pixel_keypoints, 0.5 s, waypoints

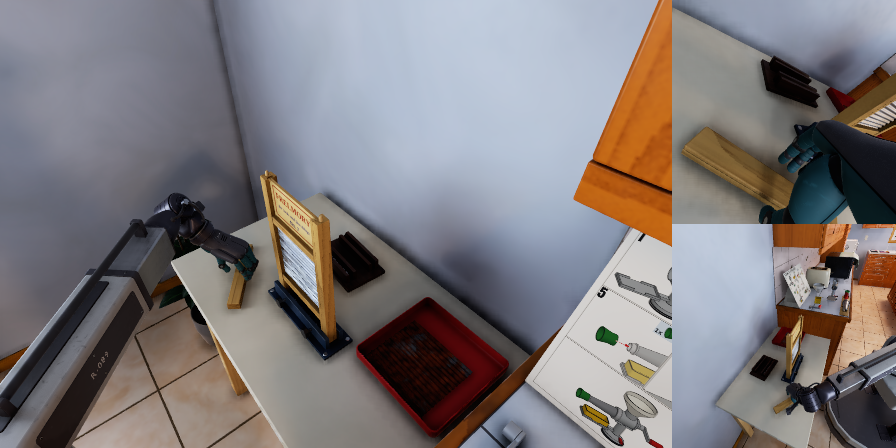R -254 117 1064, 4 77 64, 100 2 -9, 50, tips 15 15 122, 21 81 123, 4 79 123, -13 80 119, -28 82 106. Base. Camera 798, -4 -76 -64

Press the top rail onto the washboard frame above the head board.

R395520510393570509415570510t500505500i500493500m500490500r500490500l500496501 B500500500
